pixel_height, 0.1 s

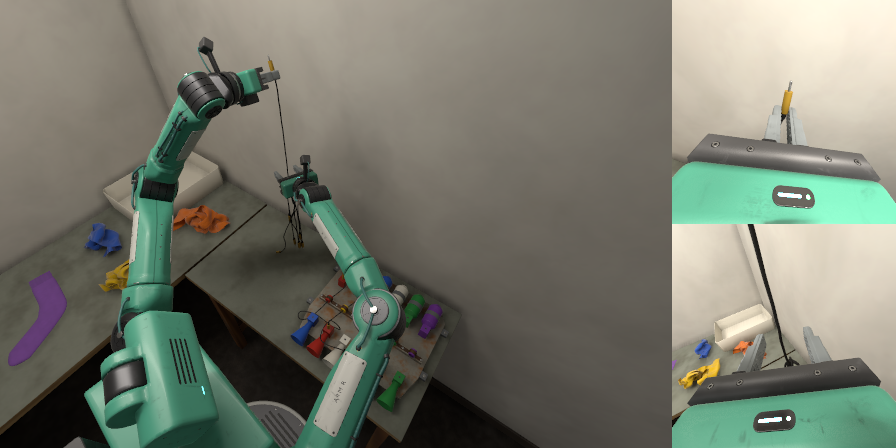R -149 686 814, -49 25 84, 87 1 50, 56. L -153 372 806, 57 16 80, 78 -42 -47, 10. Base. Camera 1145, 1 76 66, 100 -1 0

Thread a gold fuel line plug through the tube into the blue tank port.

R285171459500500500500 L271075773500500500490 B500500500
